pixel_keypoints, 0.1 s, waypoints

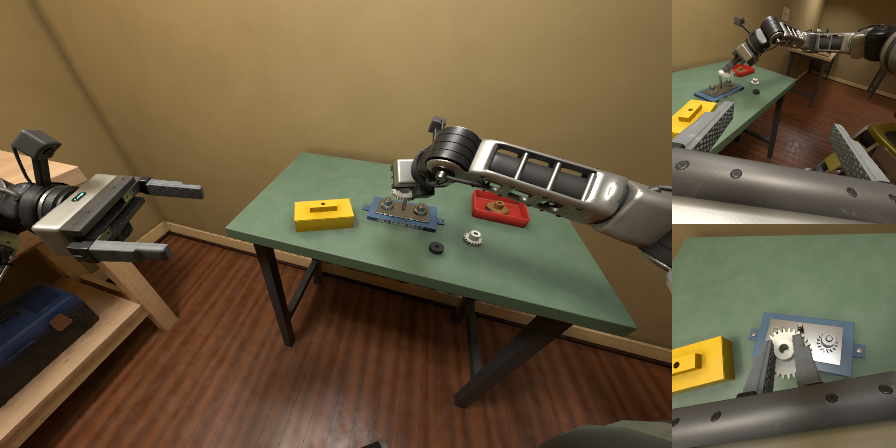R 164 -91 570, -4 7 100, 100 -4 4, 21. L -215 -8 332, 99 7 15, 7 68 -73, 110. Camera 424, 0 -76 -65

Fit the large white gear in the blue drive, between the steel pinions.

R591407525567430521576431519 L243479501
